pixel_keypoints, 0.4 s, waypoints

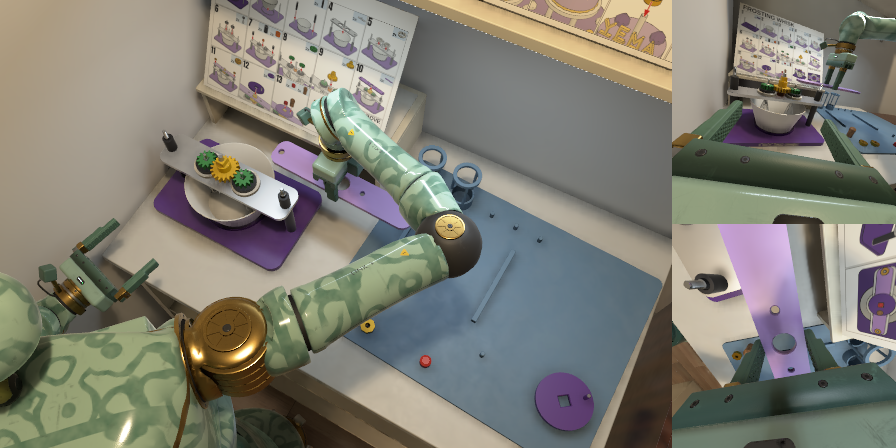R 11 -80 1181, 4 44 89, 53 -77 36, 55. L -384 40 1164, 69 -67 25, 72 62 -33, 110. Base. Camera 2025, -4 -44 -90

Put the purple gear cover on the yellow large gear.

R427329480426407483445368481 L246597500 B500500500
